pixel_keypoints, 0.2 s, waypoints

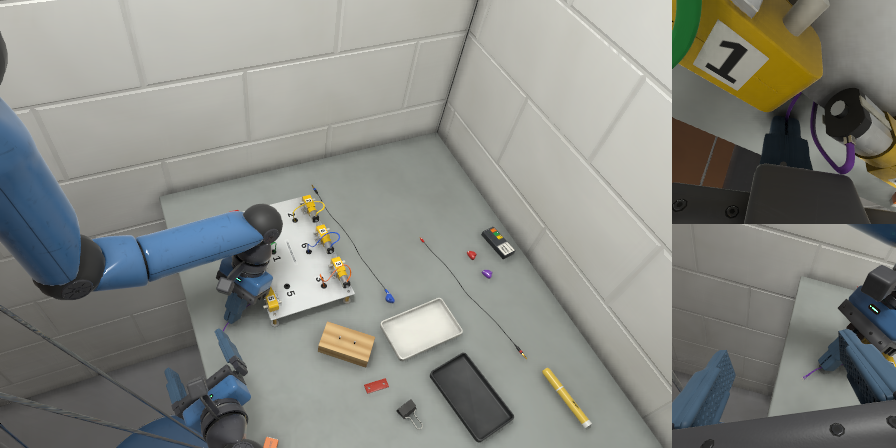R -233 225 895, -46 -50 73, 79 -61 8, 94. L -206 181 1063, -33 81 49, 80 51 -30, 1. Base. Camera 983, 8 -61 -79

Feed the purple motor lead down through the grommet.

R384778500 L411565500400636501394629499 B500500500
